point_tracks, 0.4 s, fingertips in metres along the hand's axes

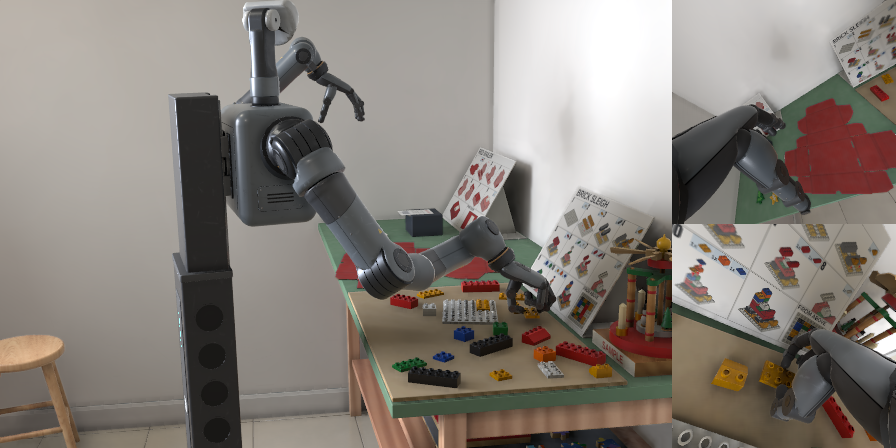R 452 208 1856, 8 98 19, 96 -3 -27, 14, tips 17 24 108, 26 66 109, 6 44 68, -13 41 61. L 15 -309 2333, 3 98 21, -96 9 -26, 96, tips 17 13 122, 29 -106 123, 6 -107 125, -18 -107 121. Base. Camera 629, -3 -98 -21
0: (528.6, 262.9, 1.833)
1: (523.0, 313.1, 1.861)
2: (538.1, 313.1, 1.851)
3 thumb: (0.017, 0.024, 0.108)
4 index: (0.026, 0.066, 0.109)
5 middle: (0.006, 0.044, 0.068)
6 ring: (-0.013, 0.041, 0.061)
10: (339.0, 74.7, 2.308)
11: (320.9, 117.6, 2.317)
12: (359.2, 115.6, 2.348)
13 thumb: (0.017, 0.013, 0.122)
14 index: (0.029, -0.106, 0.123)
15 middle: (0.006, -0.107, 0.125)
16 ring: (-0.018, -0.107, 0.121)
base: (0.000, 0.000, 0.000)

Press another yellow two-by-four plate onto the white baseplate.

0: (504.7, 252.7, 1.860)
1: (500.2, 302.3, 1.888)
2: (513.7, 302.3, 1.879)
3 thumb: (0.018, 0.026, 0.107)
4 index: (0.026, 0.062, 0.108)
10: (338.9, 74.7, 2.308)
11: (320.9, 117.6, 2.317)
12: (359.2, 115.6, 2.348)
